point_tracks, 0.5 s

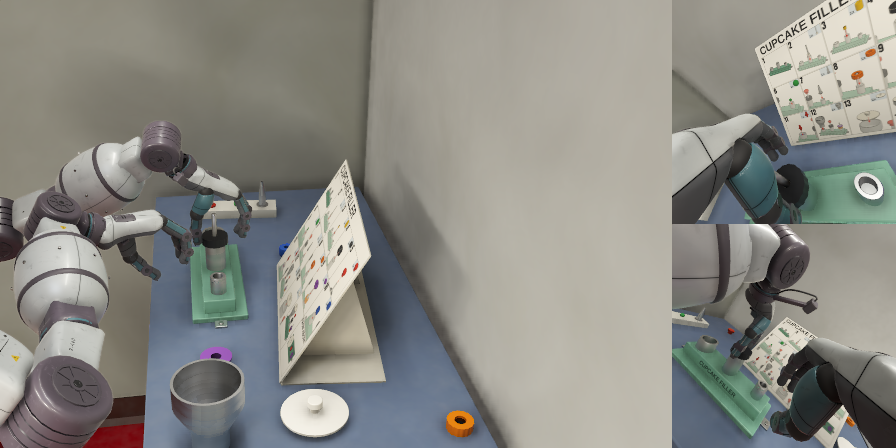R -342 78 1494, 38 71 59, 80 -57 18, 42, tips 21 27 153, 34 89 155, 9 90 155. L -261 20 1679, -3 89 45, -84 22 -49, 81, tips 18 -4 153, 34 -106 155, 9 -106 154. Base. Camera 914, 3 -89 -45
0: (134.0, 219.3, 1.423)
1: (152.9, 270.6, 1.489)
2: (178.8, 252.8, 1.500)
3: (0.021, 0.027, 0.153)
4: (0.034, 0.089, 0.155)
5: (0.009, 0.090, 0.155)
10: (217.8, 183.4, 1.625)
11: (199.1, 236.9, 1.654)
12: (240.1, 227.0, 1.704)
13: (0.018, -0.004, 0.153)
14: (0.034, -0.106, 0.155)
15: (0.009, -0.106, 0.154)
base: (0.000, 0.000, 0.000)

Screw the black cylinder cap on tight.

0: (134.1, 219.4, 1.423)
1: (153.0, 270.8, 1.489)
2: (178.9, 253.0, 1.500)
10: (211.1, 184.5, 1.616)
11: (194.1, 237.8, 1.647)
12: (232.1, 228.7, 1.693)
13: (0.020, -0.013, 0.153)
